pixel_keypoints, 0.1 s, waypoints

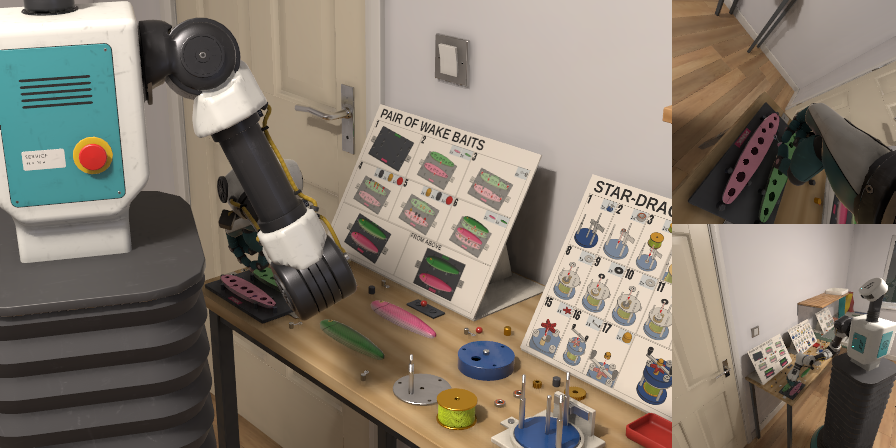R -149 79 1899, 15 86 48, -68 -26 68, 0, tips 18 36 106, 19 54 108, 6 43 69, -10 41 61, -21 40 55. Base. Camera 837, -2 -93 -38

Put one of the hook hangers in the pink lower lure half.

R390483500406571502397566500t500503499i500498499m500500501r500499500l500500500 B500500501
